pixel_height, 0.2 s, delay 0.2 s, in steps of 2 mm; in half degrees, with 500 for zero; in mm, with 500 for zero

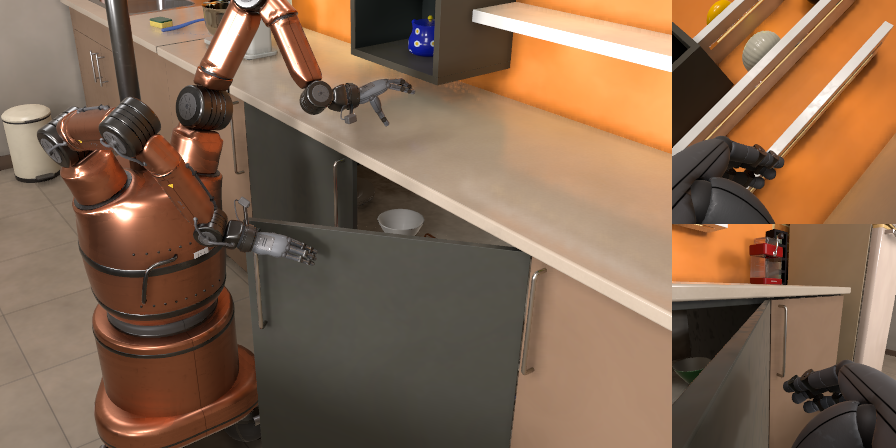R -106 883 1572, 57 63 53, 77 -18 -61, 81, tips 12 -10 103, 18 89 104, 3 90 105, -11 90 102. L 145 619 1827, 70 67 25, -62 75 -23, 81, tips 13 11 103, 17 -89 104, 3 -90 105, -11 -90 102. Camera 1685, -1 46 89, 100 2 0

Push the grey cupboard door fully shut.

R311234397487493492500t501499500i500500500r500500500 L398106533t500500500i500500500m500500500r500500501
